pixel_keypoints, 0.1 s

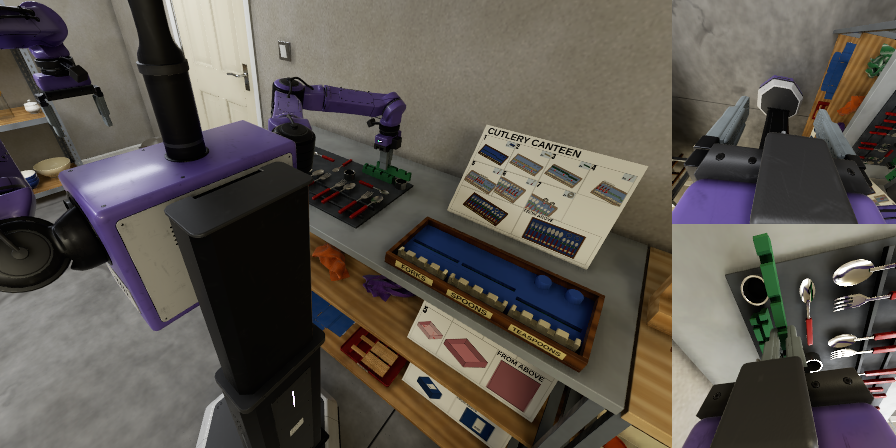R 179 -215 1176, 0 78 62, -65 47 -59, 11. L -627 -245 803, -3 80 60, 67 -43 60, 94. Base. Camera 1486, 3 -80 -60

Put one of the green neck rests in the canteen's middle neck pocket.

R562376452559422452556426457 L226275499274344500222361500 B500500500
